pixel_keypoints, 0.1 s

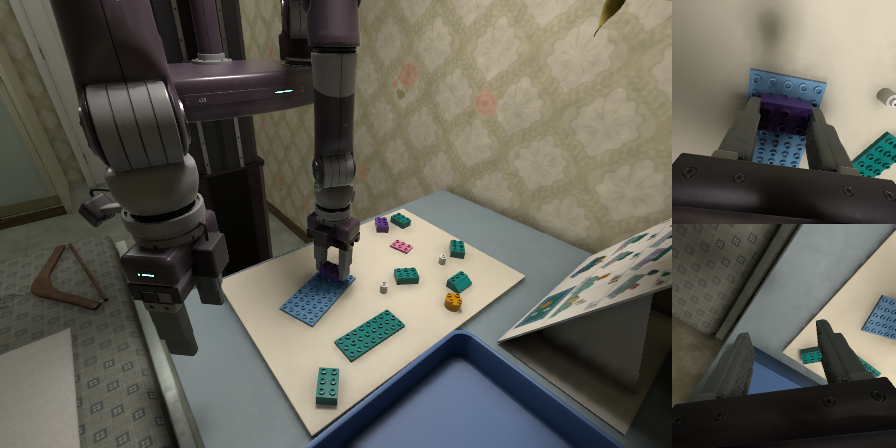R -162 110 381, -1 85 53, 10 -53 84, 64. L -7 92 686, -1 85 52, 84 29 -45, 46. Base. Camera 1269, 1 -85 -53

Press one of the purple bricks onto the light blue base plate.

R336511500344683500377601500 L496494507507574510485559504 B500500500
